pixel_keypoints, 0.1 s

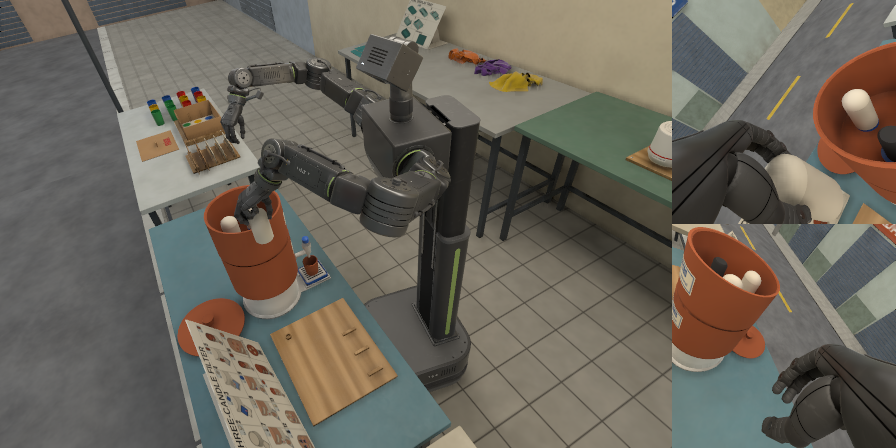R -344 -305 1413, 11 74 67, -49 63 -61, 22, tips 13 22 105, 20 57 105, 5 56 105, -8 34 56, -18 33 50. L -200 -16 1016, 11 74 66, 98 -18 3, 44, tips 12 -11 104, 20 -67 105, 5 -68 105, -9 -36 47, -18 -35 42. Base. Camera 1858, -11 -74 -66

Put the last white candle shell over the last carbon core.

R393324500408366503398376498t500499499i500500500r500500500l500500499 L402398529424454528405459525t501488498i499506499m500507498r500500500l500500500 B500500500
